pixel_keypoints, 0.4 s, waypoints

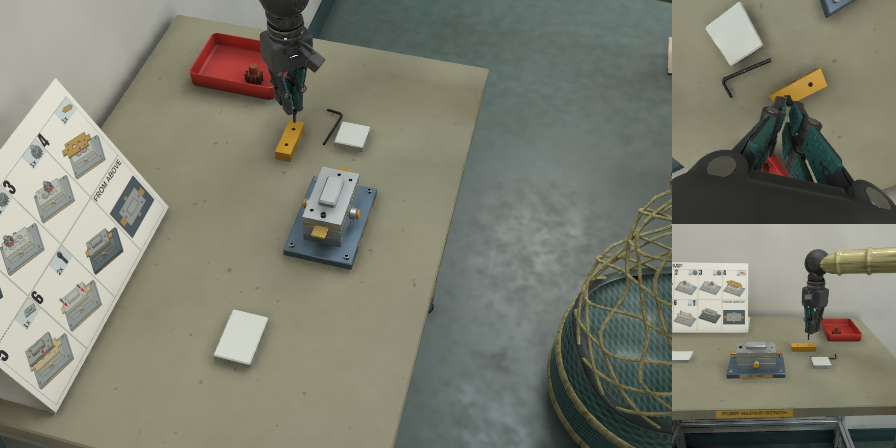R -87 -233 1570, -1 65 76, -87 37 -32, 8. Camera 1132, 0 -65 -76

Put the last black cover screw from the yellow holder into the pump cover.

R463220439471299443461305444
